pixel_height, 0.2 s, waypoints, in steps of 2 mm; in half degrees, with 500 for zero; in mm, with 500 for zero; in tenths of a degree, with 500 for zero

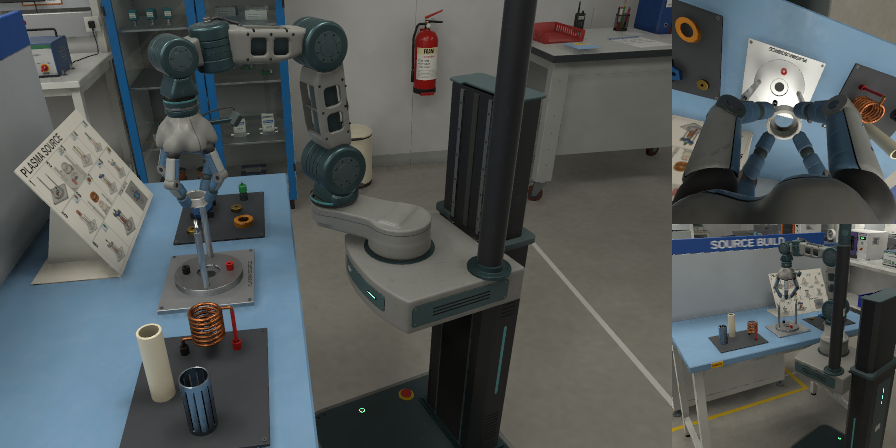R -288 455 989, 0 100 -1, -37 -1 -93, 43, tips 0 -31 157, 30 0 157, 0 31 157, -32 0 157. Base. Camera 1552, -1 47 88, 100 3 0

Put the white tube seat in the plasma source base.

R198207529501499500485t500507497i489500496m500488496r511500496 B500500500
